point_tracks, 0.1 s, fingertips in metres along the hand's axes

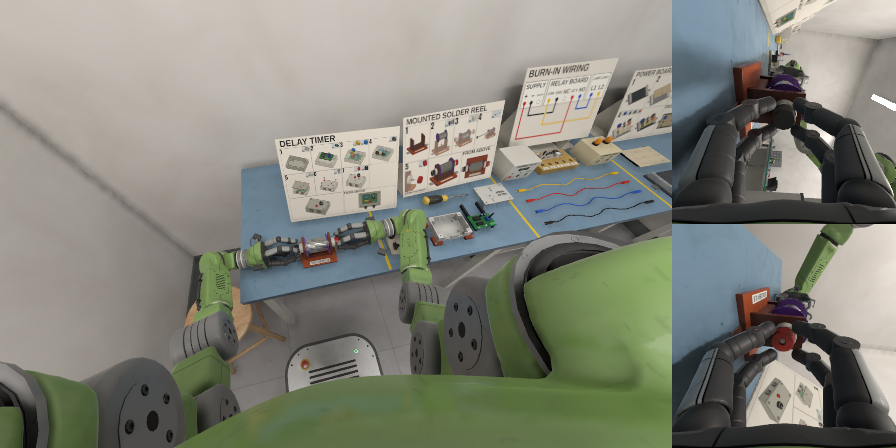R 13 55 753, -97 26 0, -12 -44 -89, 17, tips 19 -17 147, 18 17 147, -18 17 147, -18 -17 147. L -136 83 738, 98 -18 11, -2 -60 -80, 18, tips 18 17 147, 18 -17 146, -18 -16 147, -18 16 147. Base. Head -13 57. Camera 726, 0 -54 -84
0: (373.3, 230.1, 0.753)
1: (339.3, 241.3, 0.770)
2: (338.2, 237.1, 0.736)
3 thumb: (0.019, -0.017, 0.147)
4 index: (0.018, 0.017, 0.147)
5 middle: (-0.018, 0.017, 0.147)
6 ring: (-0.018, -0.017, 0.147)
10: (256.8, 255.3, 0.725)
11: (292.9, 245.2, 0.723)
12: (294.8, 251.0, 0.753)
13 thumb: (0.018, 0.017, 0.147)
14 index: (0.018, -0.017, 0.146)
15 middle: (-0.018, -0.016, 0.147)
16 ring: (-0.018, 0.016, 0.147)
base: (0.000, 0.000, 0.000)
head: (-0.218, 1.001)

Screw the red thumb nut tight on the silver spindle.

0: (373.3, 230.1, 0.752)
1: (339.2, 240.8, 0.770)
2: (338.3, 237.6, 0.735)
10: (256.8, 255.3, 0.725)
11: (292.8, 244.8, 0.725)
12: (294.8, 251.5, 0.753)
14 index: (0.018, -0.018, 0.146)
15 middle: (-0.018, -0.017, 0.147)
16 ring: (-0.018, 0.016, 0.146)
